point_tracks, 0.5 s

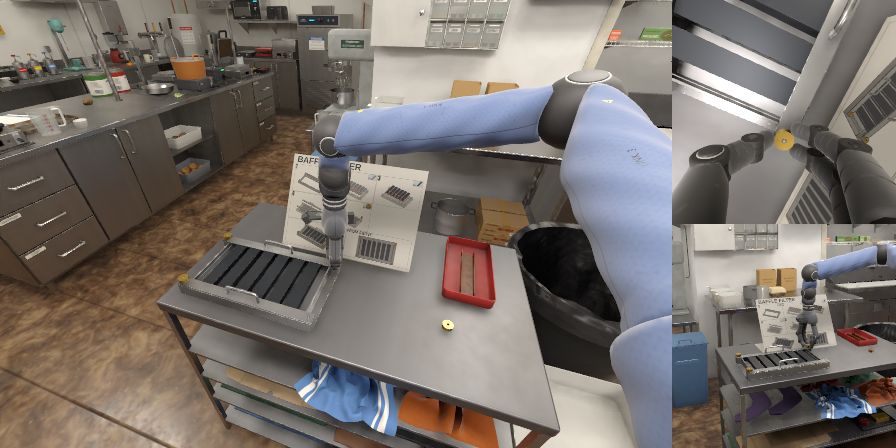R -3 97 845, 0 82 58, -2 -58 82, 20, tips 0 -24 177, 15 18 177, -15 18 178. Head -9 35. Camera 633, 0 -81 -58
0: (333.7, 222.6, 0.776)
1: (334.0, 261.4, 0.829)
2: (333.7, 252.2, 0.861)
3: (0.000, -0.024, 0.177)
4: (0.015, 0.018, 0.177)
5: (-0.015, 0.018, 0.178)
head: (-0.154, 0.617)

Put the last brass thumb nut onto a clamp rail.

0: (333.8, 222.5, 0.775)
1: (334.1, 262.9, 0.823)
2: (333.7, 250.6, 0.866)
3: (0.000, -0.029, 0.176)
4: (0.015, 0.026, 0.177)
5: (-0.015, 0.027, 0.178)
